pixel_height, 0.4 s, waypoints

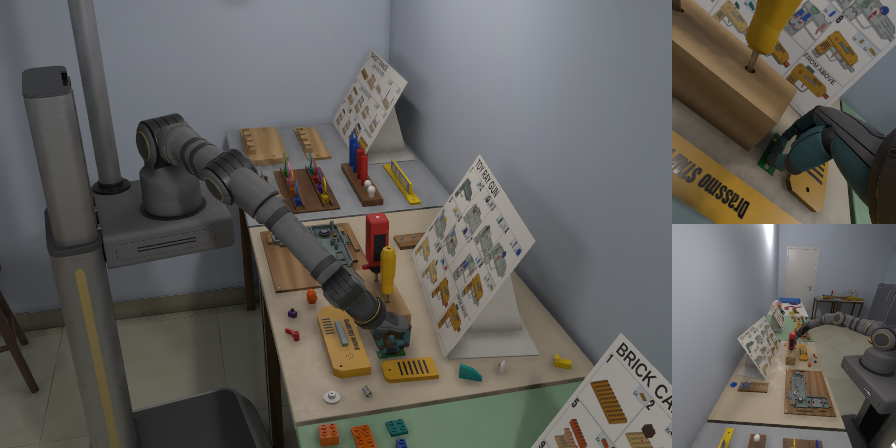R 103 887 1157, -4 99 15, 98 1 20, 7, tips 13 25 104, 13 54 105, 6 37 61. Base. Camera 901, 0 46 89, 100 1 0

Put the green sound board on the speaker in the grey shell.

R386338044500499500493t501508499i501493499m500500496
